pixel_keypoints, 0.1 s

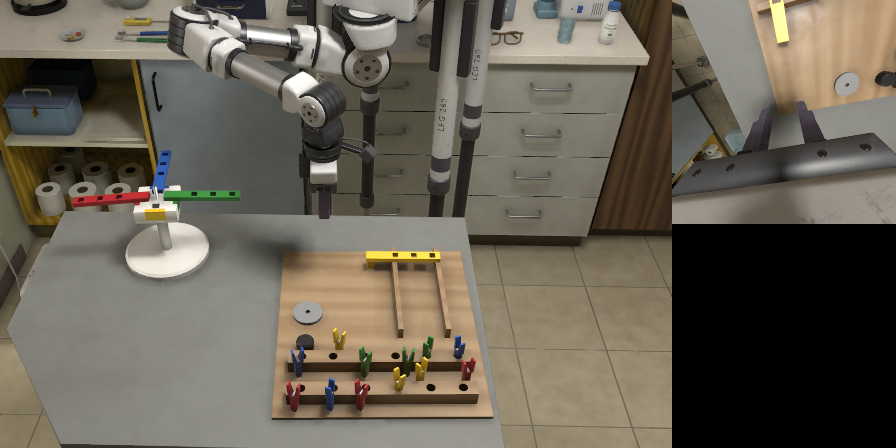R -23 -36 1394, 0 76 65, 2 65 -76, 36. Base. Camera 1030, 0 -76 -64

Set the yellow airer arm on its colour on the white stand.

R514406501513468501515496501 B500500500
